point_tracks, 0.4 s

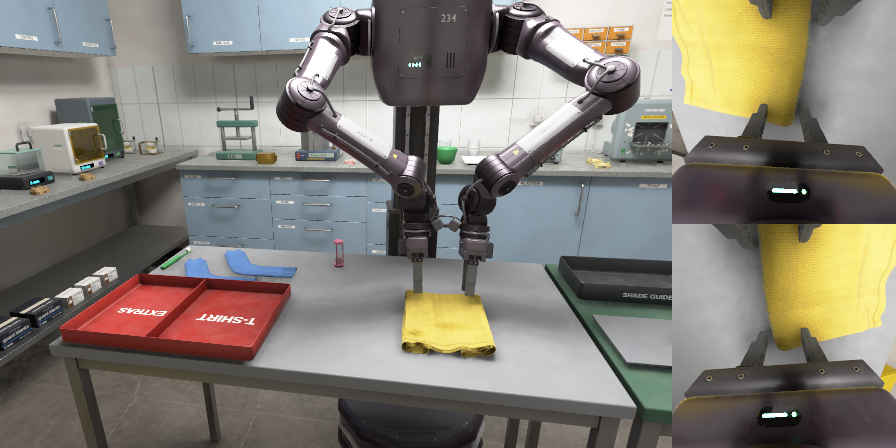R 197 148 1008, 3 100 5, -18 6 -98, 47. L 311 152 986, -8 99 7, 17 -6 98, 47. Base. Camera 509, -2 -95 -32
0: (416.0, 235.0, 1.001)
1: (416.8, 281.9, 1.041)
2: (417.0, 287.5, 0.975)
10: (472.1, 237.0, 0.977)
11: (465.1, 284.5, 1.019)
12: (468.9, 290.5, 0.953)
base: (0.000, 0.000, 0.000)

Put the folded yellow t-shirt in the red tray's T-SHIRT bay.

0: (415.5, 240.2, 1.006)
1: (416.3, 286.7, 1.046)
2: (416.5, 292.7, 0.979)
10: (471.7, 242.7, 0.982)
11: (464.8, 289.8, 1.023)
12: (468.6, 296.1, 0.958)
